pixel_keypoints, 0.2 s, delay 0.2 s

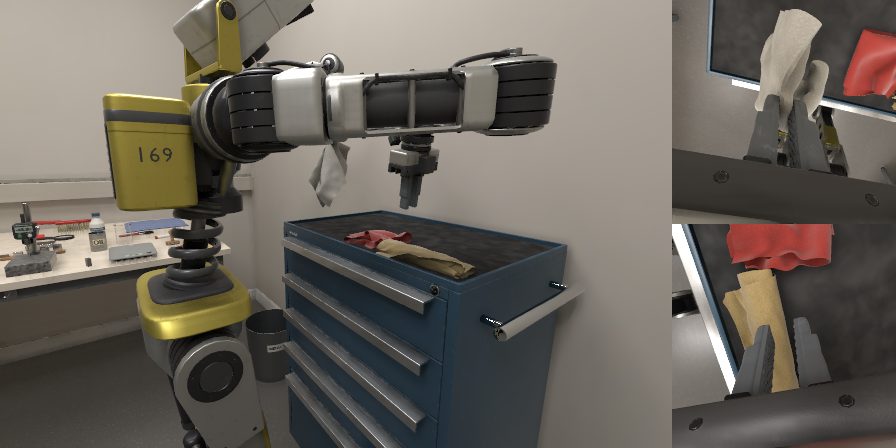R 168 -50 736, -4 92 38, 80 -20 56, 18. L -13 -254 972, -1 98 19, 60 16 -79, 10. Base. Camera 614, 0 -98 -20

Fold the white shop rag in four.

L506316530508375534504376526 B500500500
